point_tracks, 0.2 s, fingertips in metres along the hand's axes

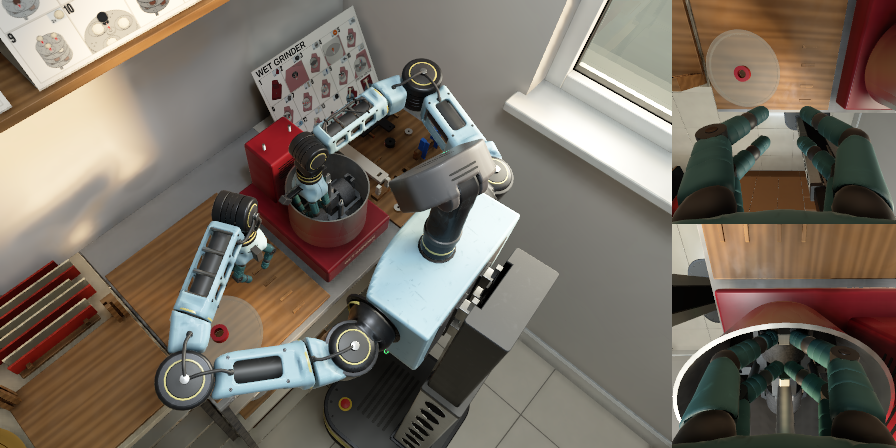R -66 -44 1336, -3 52 86, -72 -60 34, 8, tips 19 -12 131, 19 12 131, -19 8 129, -19 -8 129. L -186 91 1152, -1 52 85, 70 -61 38, 31, tips 19 24 131, 19 -23 131, -19 -23 131, -19 23 131. Base. Camera 1311, 1 -52 -85
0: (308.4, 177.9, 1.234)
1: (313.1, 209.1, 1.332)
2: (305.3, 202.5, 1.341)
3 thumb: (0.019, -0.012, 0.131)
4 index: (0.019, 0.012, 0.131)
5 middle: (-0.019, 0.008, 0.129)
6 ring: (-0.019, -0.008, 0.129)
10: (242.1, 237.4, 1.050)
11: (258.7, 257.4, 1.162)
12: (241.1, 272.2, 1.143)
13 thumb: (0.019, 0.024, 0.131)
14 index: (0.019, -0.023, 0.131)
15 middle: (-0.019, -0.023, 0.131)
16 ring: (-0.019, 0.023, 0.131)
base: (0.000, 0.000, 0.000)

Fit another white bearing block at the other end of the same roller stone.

0: (308.4, 178.1, 1.235)
1: (313.3, 209.2, 1.332)
2: (305.3, 202.5, 1.342)
3 thumb: (0.019, -0.014, 0.131)
4 index: (0.019, 0.013, 0.131)
5 middle: (-0.019, 0.010, 0.129)
6 ring: (-0.019, -0.010, 0.129)
10: (242.0, 237.3, 1.050)
11: (258.6, 257.3, 1.162)
12: (241.0, 272.1, 1.143)
14 index: (0.019, -0.024, 0.131)
15 middle: (-0.019, -0.024, 0.131)
